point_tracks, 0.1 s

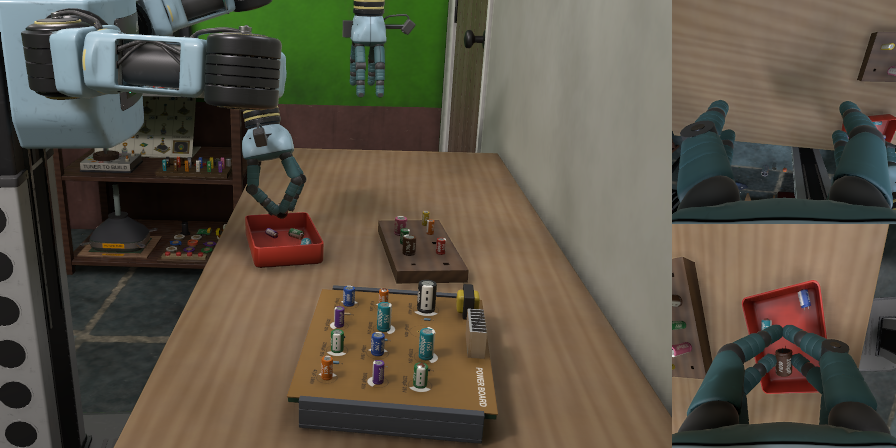R -94 -30 1233, 19 98 7, -98 18 4, 0, tips 19 -8 130, 19 6 131, -19 16 131, -19 -16 131. L 60 -277 1471, -2 94 35, 8 35 -93, 112, tips 19 66 131, 19 -66 131, -19 -66 131, -19 66 131. Base. Camera 480, 2 -94 -35
0: (264.4, 133.5, 1.225)
1: (284.2, 203.6, 1.233)
2: (272.4, 205.8, 1.233)
3: (0.019, -0.008, 0.130)
4: (0.019, 0.006, 0.131)
5: (-0.019, 0.016, 0.131)
6: (-0.019, -0.016, 0.131)
10: (367.4, 21.2, 1.430)
11: (369.4, 89.4, 1.410)
12: (361.5, 78.1, 1.533)
13: (0.019, 0.066, 0.131)
14: (0.019, -0.066, 0.131)
15: (-0.019, -0.066, 0.131)
16: (-0.019, 0.066, 0.131)
base: (0.000, 0.000, 0.000)

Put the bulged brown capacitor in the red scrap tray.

0: (264.7, 136.3, 1.226)
1: (284.4, 206.3, 1.234)
2: (272.7, 208.5, 1.235)
3: (0.019, -0.005, 0.130)
4: (0.019, 0.003, 0.130)
5: (-0.019, 0.012, 0.130)
6: (-0.019, -0.012, 0.130)
10: (367.3, 21.1, 1.430)
11: (369.4, 89.4, 1.410)
12: (361.5, 78.1, 1.533)
